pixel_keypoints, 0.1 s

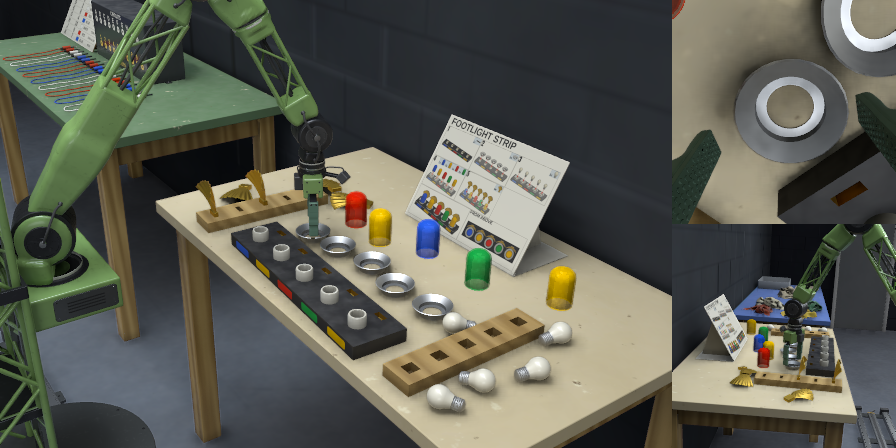R -59 -7 2080, 0 90 44, 7 44 -90, 104. Base. Camera 959, 0 -90 -44

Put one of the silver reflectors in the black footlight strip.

R476439501475488501477520501 B500500500
